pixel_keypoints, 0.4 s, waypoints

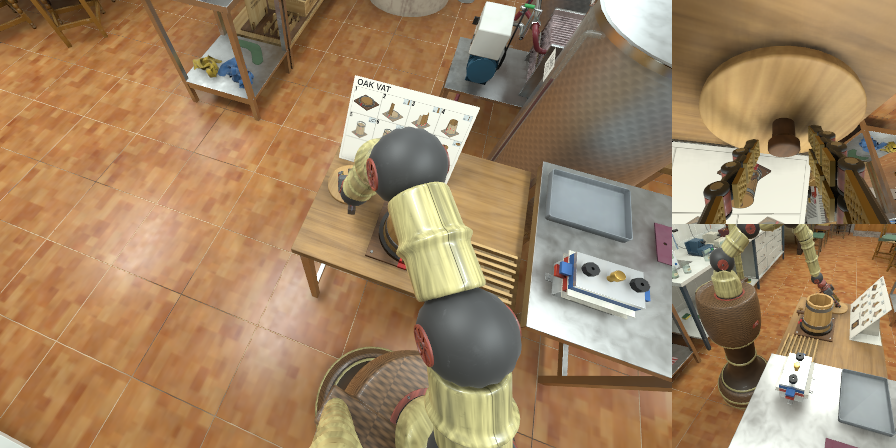R 55 -166 1114, 1 -27 96, -100 -1 1, 52. Base. Camera 1762, 0 -44 -90

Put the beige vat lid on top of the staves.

R515437501518430500509430500 B500500500
